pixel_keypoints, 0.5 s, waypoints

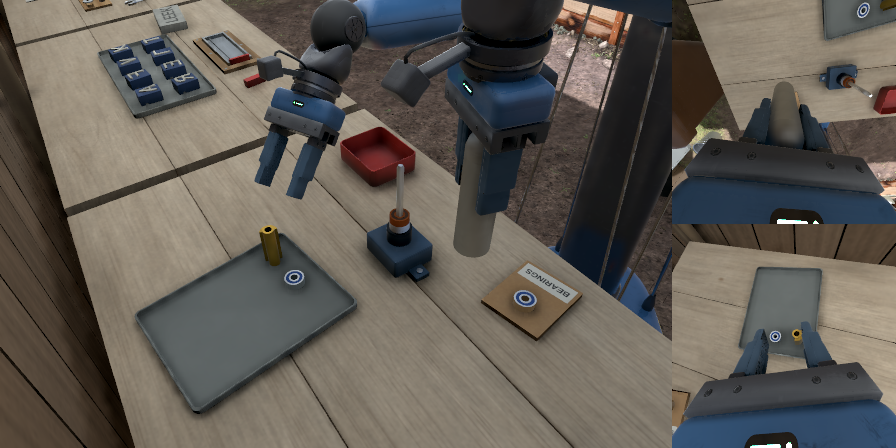R -77 -57 725, -36 93 7, -81 -35 46, 47. L 139 -37 500, 7 73 68, -23 -65 72, 37. Base. Camera 591, -7 -74 -67

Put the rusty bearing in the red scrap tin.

R541247450548387445499376432 L662262498634416491655460505 B500500500
